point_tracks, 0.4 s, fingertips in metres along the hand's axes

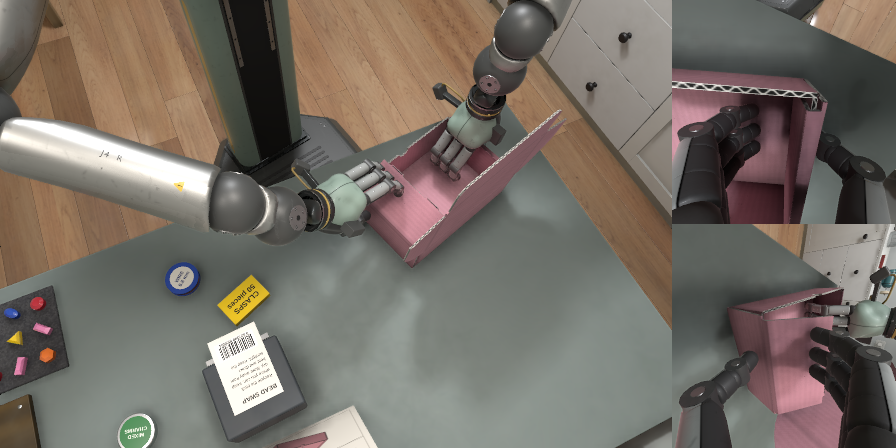R 64 -40 832, 60 -13 79, 49 -72 -49, 55, tips 0 -37 145, 23 36 147, 0 35 147, -23 35 147. L 239 -128 957, -2 44 90, 76 -57 30, 50, tips 0 35 145, 23 -34 147, 0 -33 147, -23 -33 147. Base. Camera 835, 0 -42 -91
0: (329.7, 206.2, 0.738)
1: (362.2, 215.3, 0.850)
2: (385.8, 181.6, 0.814)
3 thumb: (0.000, -0.037, 0.145)
4 index: (0.023, 0.036, 0.147)
5 middle: (0.000, 0.035, 0.147)
6 ring: (-0.023, 0.035, 0.147)
10: (477.4, 116.2, 0.850)
11: (472.3, 146.3, 0.968)
12: (447.1, 165.7, 0.947)
13 thumb: (0.000, 0.035, 0.145)
14 index: (0.023, -0.034, 0.147)
15 middle: (0.000, -0.033, 0.147)
16 ring: (-0.023, -0.033, 0.147)
base: (0.000, 0.000, 0.000)

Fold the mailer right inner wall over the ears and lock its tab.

0: (341.3, 193.2, 0.740)
1: (364.4, 214.8, 0.853)
2: (388.3, 185.9, 0.834)
3 thumb: (0.000, -0.032, 0.145)
4 index: (0.023, 0.031, 0.147)
5 middle: (0.000, 0.030, 0.147)
6 ring: (-0.023, 0.030, 0.147)
10: (474.2, 121.1, 0.860)
11: (472.2, 147.9, 0.980)
12: (444.6, 169.9, 0.958)
13 thumb: (0.000, 0.034, 0.145)
14 index: (0.023, -0.037, 0.148)
15 middle: (0.000, -0.040, 0.148)
16 ring: (-0.023, -0.037, 0.148)
